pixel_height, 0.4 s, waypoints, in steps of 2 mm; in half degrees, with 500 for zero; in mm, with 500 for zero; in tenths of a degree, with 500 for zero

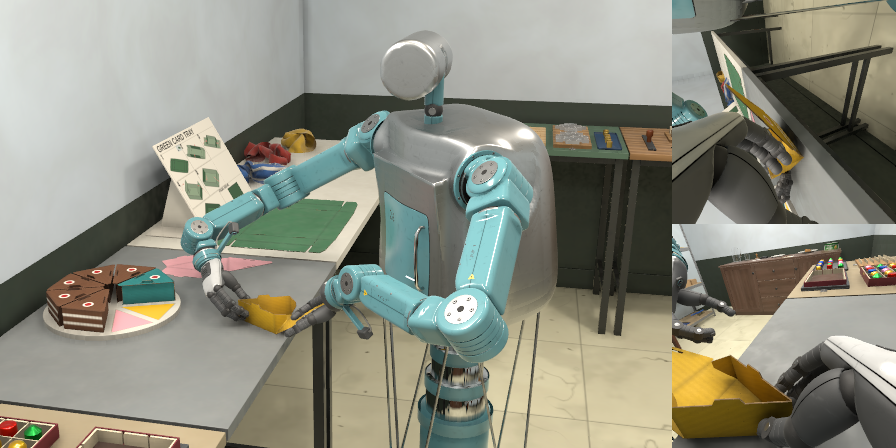R -204 771 1725, 72 67 -17, -28 5 -96, 19, tips 16 26 125, 21 64 125, 4 57 126. L -83 737 1577, -80 59 8, -18 -11 -98, 61, tips 15 -3 124, 21 -79 125, 4 -79 125. Base. Camera 1598, 0 31 95, 100 0 0

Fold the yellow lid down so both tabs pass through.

R244309413500501500497t499502499i500501500m501498498 L312345401516507531475t500481500i500508500m500507500 B500500500
